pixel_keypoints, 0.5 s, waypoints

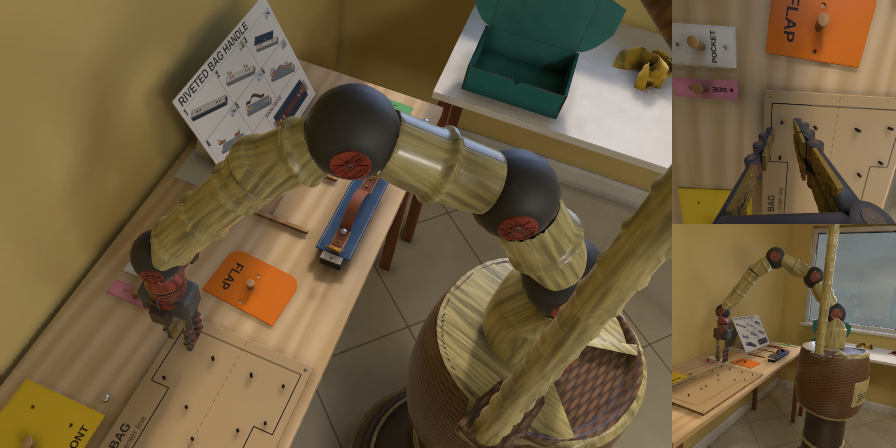R -294 209 1182, -6 58 81, 96 27 -12, 30. Base. Camera 1172, 7 -58 -81

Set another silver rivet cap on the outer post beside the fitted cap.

R241722439246756442272763446 B500500500
